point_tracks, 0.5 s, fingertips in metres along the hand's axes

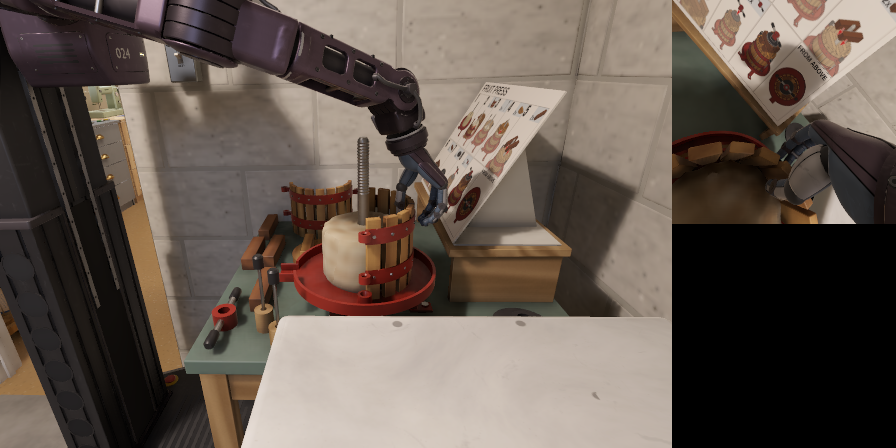R 130 -16 648, -26 91 33, 96 21 16, 27, tips 12 20 105, 18 59 106, 3 59 106, -10 58 102, -23 60 92. Base. Camera 423, -3 -93 -38
0: (435.5, 144.6, 0.608)
1: (398.5, 210.4, 0.644)
2: (424.0, 216.3, 0.651)
3 thumb: (0.012, 0.020, 0.105)
4 index: (0.018, 0.059, 0.106)
5 middle: (0.003, 0.059, 0.106)
6 ring: (-0.010, 0.058, 0.102)
7 little: (-0.023, 0.060, 0.092)
base: (0.000, 0.000, 0.000)

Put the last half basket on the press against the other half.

0: (436.7, 129.2, 0.600)
1: (398.7, 196.6, 0.635)
2: (425.4, 203.0, 0.643)
3 thumb: (0.012, 0.019, 0.105)
4 index: (0.018, 0.060, 0.106)
5 middle: (0.003, 0.060, 0.106)
6 ring: (-0.010, 0.060, 0.102)
7 little: (-0.023, 0.061, 0.092)
